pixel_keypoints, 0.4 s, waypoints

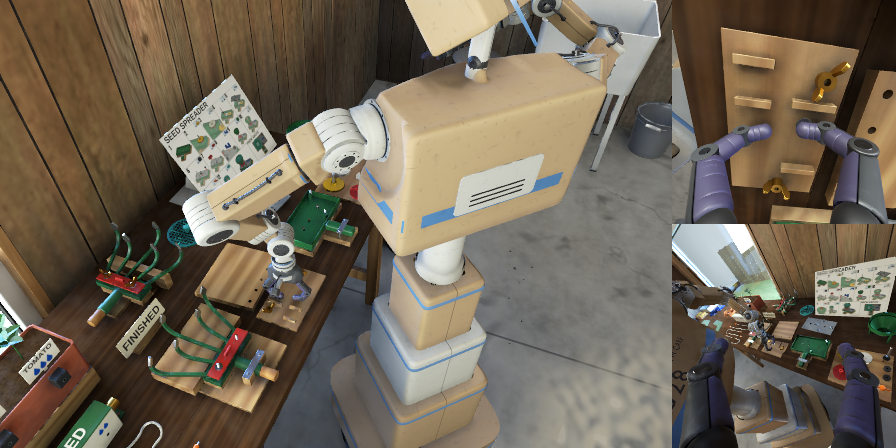R 250 -432 1288, -86 50 8, -10 -32 94, 126, tips 0 -74 146, 0 74 147. L -131 207 1391, 1 71 70, -98 -14 15, 25, tips 0 21 130, 0 -21 130. Base. Camera 1955, -1 -71 -71

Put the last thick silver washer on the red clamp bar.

R637211500604248500588248500 L440560494435601494454605494t500501499i500500500
